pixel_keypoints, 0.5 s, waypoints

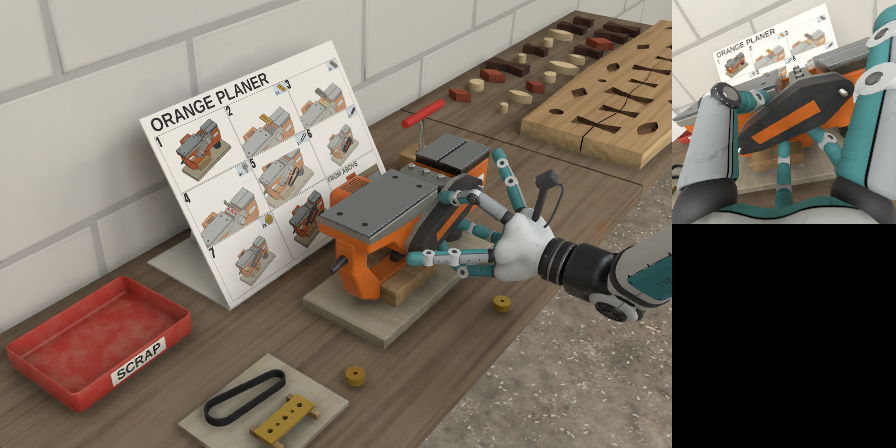R 165 -7 1056, -78 -34 52, 18 68 71, 63, tips 0 -40 147, 113 -37 129, 23 32 146, -23 32 147, -113 -37 129. Base. Camera 698, 0 -84 -54

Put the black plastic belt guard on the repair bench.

R689536500612471509614511491t500509500i500500500m495493500r505493500l500500500 B500500500
